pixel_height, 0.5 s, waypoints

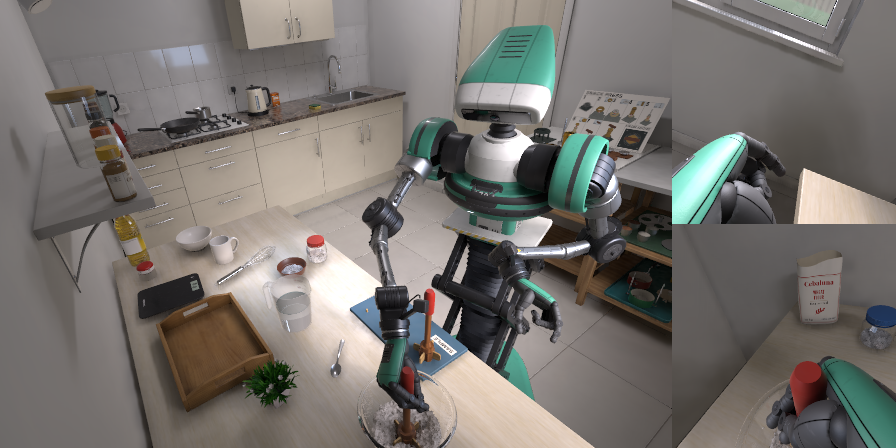R 114 700 474, 54 73 -42, -71 11 -70, 0, tips 14 54 120, 23 45 123, 5 38 119, -11 43 55, -22 42 51. L 427 714 659, -37 57 -73, -89 1 45, 38, tips 15 -10 124, 15 -83 125, 6 -43 74, -10 -40 66, -21 -39 60. Base. Camera 855, -4 49 87, 100 8 0

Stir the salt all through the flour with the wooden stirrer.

R421393154500489500500t499515492i496488493m500497498r500500500l500500500 L535332141500500500499t500500500i500500500m500500500r500500500l500500499 B500500500
